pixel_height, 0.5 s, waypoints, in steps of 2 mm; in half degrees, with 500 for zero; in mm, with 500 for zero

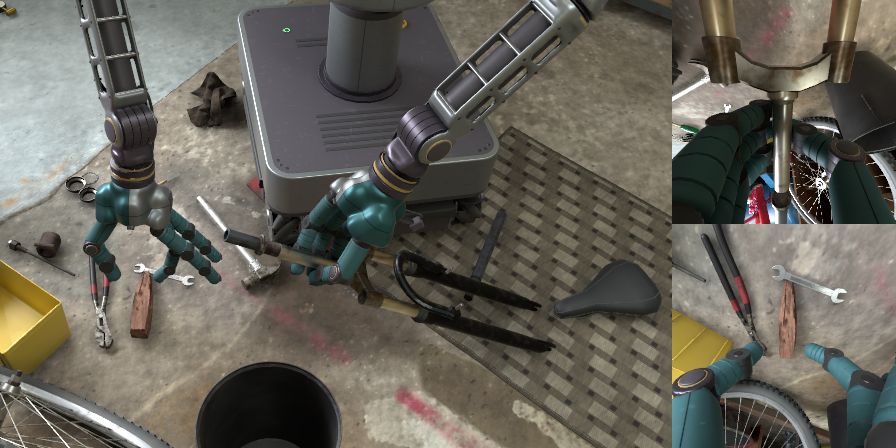R -338 1285 932, -6 96 -26, 99 8 8, 66, tips 0 -49 232, 37 164 207, 0 45 235, -37 164 206. L 43 1116 827, -47 86 -19, 19 -11 -98, 0, tips 0 11 231, 37 -5 233, 0 -11 235, -37 -4 234. Camera 1402, 5 76 65, 100 -7 0

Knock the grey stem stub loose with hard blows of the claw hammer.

R140284038500500500495t500502500i500500500m500497499r500500501 L318268145500500500500t500483492i500506497m500512495r500510495
